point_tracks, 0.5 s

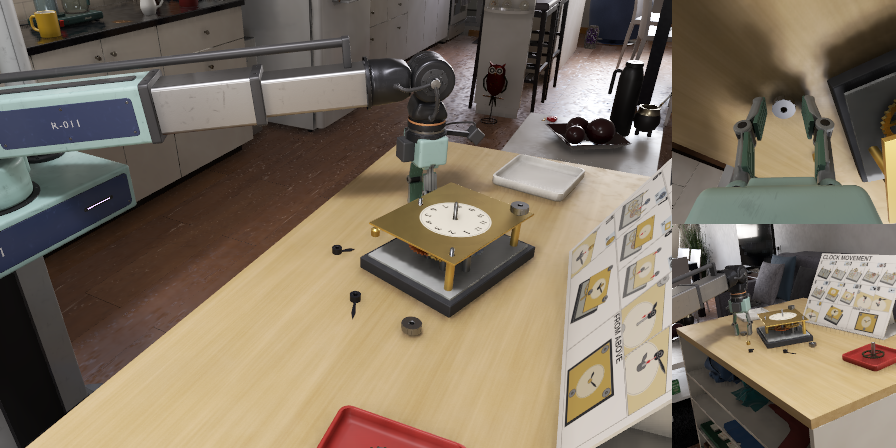R 153 -38 1012, 1 87 49, 30 47 -83, 42. Base. Camera 489, -1 -87 -50
0: (424.4, 139.1, 0.952)
1: (413.0, 194.6, 1.037)
2: (427.5, 209.6, 0.986)
base: (0.000, 0.000, 0.000)

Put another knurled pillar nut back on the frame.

0: (424.3, 139.1, 0.952)
1: (417.7, 199.4, 1.020)
2: (422.4, 204.4, 1.003)
